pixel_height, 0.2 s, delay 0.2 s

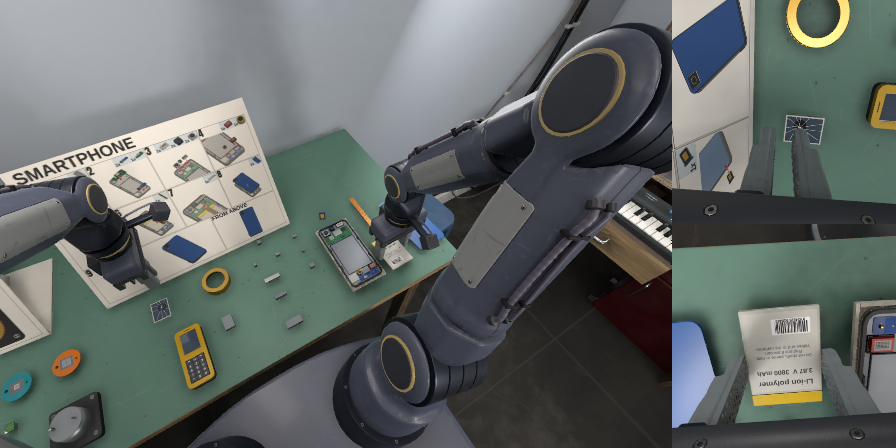R 127 615 372, 0 100 0, -85 0 -53, 58. L -355 550 265, 1 100 1, 50 0 -87, 12. Base. Camera 638, 0 82 58, 100 0 0

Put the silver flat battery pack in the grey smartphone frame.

R389243040500501500497 L149276088500500500500 B500500500
